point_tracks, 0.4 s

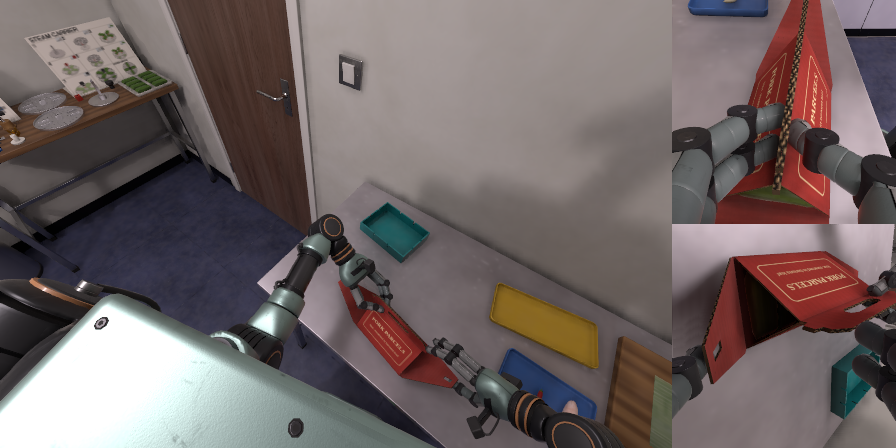R 234 304 578, -45 1 89, -46 -86 -22, 90, tips 0 -55 146, 12 53 147, -12 53 146. L 116 203 678, 60 79 7, -69 56 -45, 0, tips 0 9 144, 12 -5 144, -12 -7 145. Base. Camera 1571, 0 -61 -79
0: (500.4, 397.1, 0.471)
1: (454.0, 384.3, 0.590)
2: (435.0, 345.7, 0.566)
3: (0.000, -0.055, 0.146)
4: (0.012, 0.053, 0.147)
5: (-0.012, 0.053, 0.146)
10: (352.5, 266.7, 0.670)
11: (378.7, 307.0, 0.673)
12: (383.6, 301.4, 0.682)
13: (0.000, 0.009, 0.144)
14: (0.012, -0.005, 0.144)
15: (-0.012, -0.007, 0.145)
base: (0.000, 0.000, 0.000)

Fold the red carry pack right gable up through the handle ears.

0: (486.8, 383.4, 0.482)
1: (440.0, 367.9, 0.603)
2: (424.9, 331.9, 0.569)
3: (0.000, -0.054, 0.146)
5: (-0.012, 0.052, 0.147)
10: (352.4, 266.8, 0.670)
11: (378.6, 307.2, 0.674)
12: (383.5, 301.6, 0.683)
13: (0.000, -0.015, 0.130)
14: (0.012, 0.018, 0.130)
15: (-0.012, 0.009, 0.137)
